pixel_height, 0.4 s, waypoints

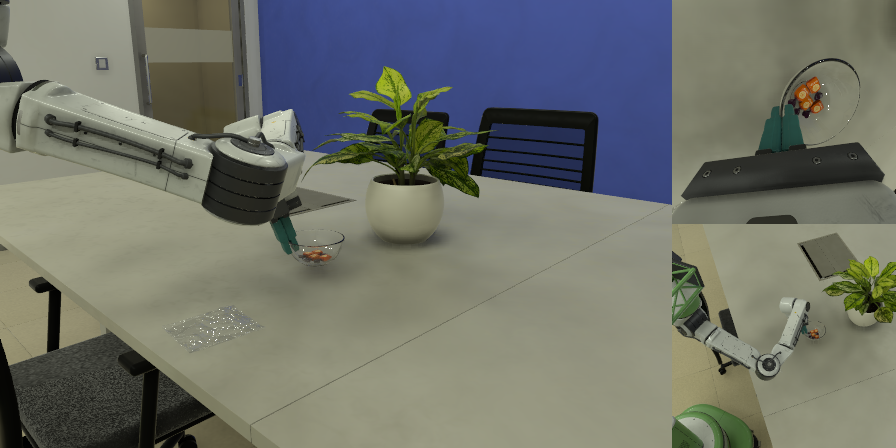R -95 338 1048, 31 94 12, 87 -33 37, 5. Camera 401, 0 27 96, 100 1 0

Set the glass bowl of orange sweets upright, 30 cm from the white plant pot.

R287252043501499500501
